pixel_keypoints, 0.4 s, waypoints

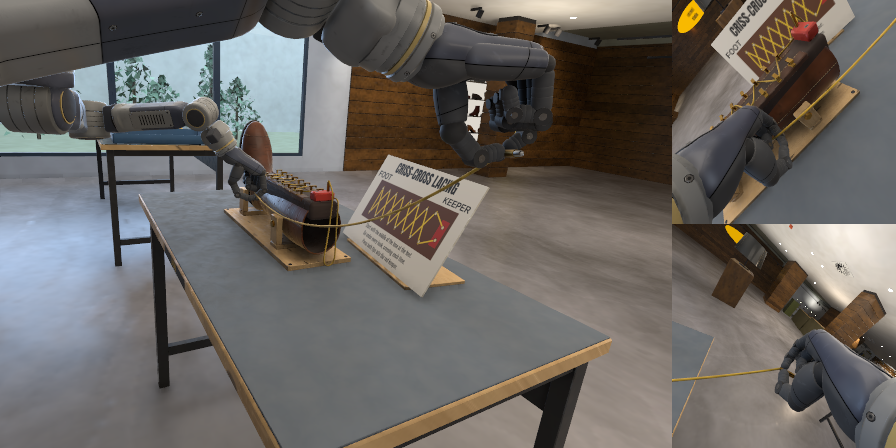R 157 -57 384, 41 83 37, 88 -46 6, 0, tips 18 39 106, 19 54 108, 6 45 62, -10 43 56, -22 41 51. L -218 -56 1068, -8 95 29, -96 1 -28, 0, tips 17 -40 107, 20 -49 108, 7 -45 63, -10 -42 56, -22 -42 51. Base. Camera 391, 8 -95 -29

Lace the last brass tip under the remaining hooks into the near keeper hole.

R657205541681405534704387535t503521487i506478478m500500500r500499500l500500501 L409380577403446574414448575t504476482i505521481m500500500r500499500l500500500 B500500500
